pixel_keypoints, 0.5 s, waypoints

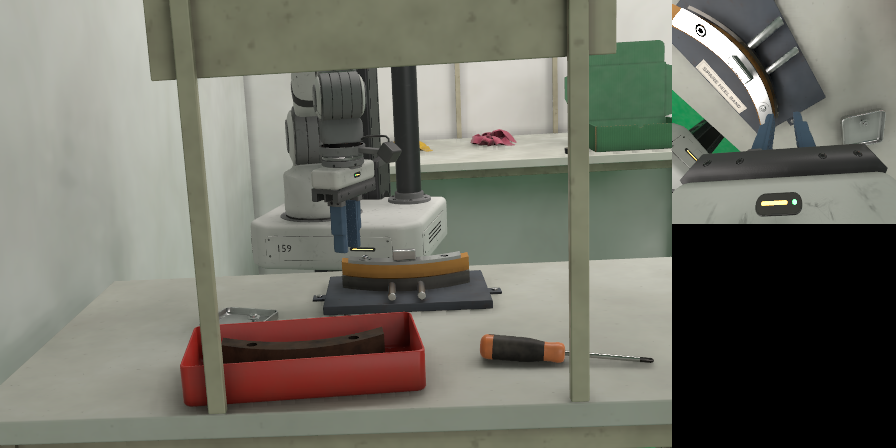R 17 28 1383, 6 97 22, -53 22 -82, 26. Camera 1255, -6 -98 -21

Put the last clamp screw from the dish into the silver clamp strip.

R463436467465548471472559466
